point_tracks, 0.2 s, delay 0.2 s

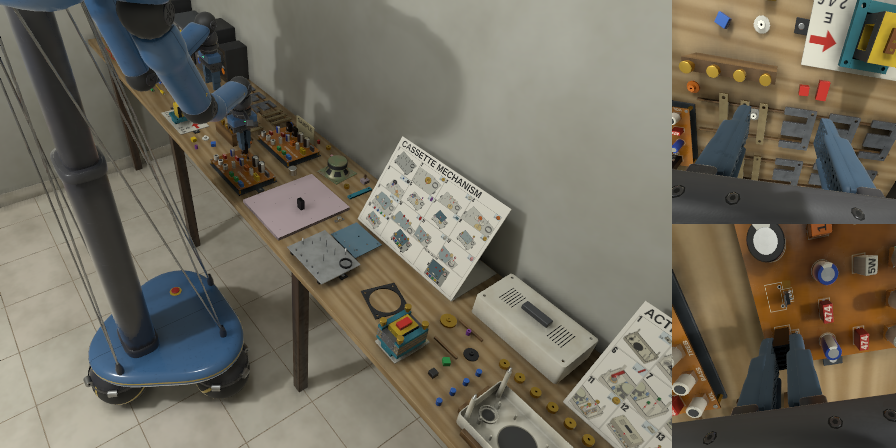R -332 -288 1868, -4 76 65, -81 36 -47, 13. L -465 -532 1939, -5 76 65, -57 -56 60, 60. Base. Camera 1068, 4 -76 -65
0: (241.0, 114.2, 1.790)
1: (247.5, 142.5, 1.876)
2: (239.5, 145.0, 1.861)
10: (208.1, 50.9, 1.860)
11: (207.4, 77.8, 1.963)
12: (216.4, 86.0, 1.915)
base: (0.000, 0.000, 0.000)

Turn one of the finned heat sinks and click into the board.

0: (241.1, 118.8, 1.800)
1: (246.1, 147.1, 1.884)
2: (241.2, 148.7, 1.874)
10: (208.5, 51.0, 1.862)
11: (207.6, 77.9, 1.965)
12: (216.7, 86.1, 1.917)
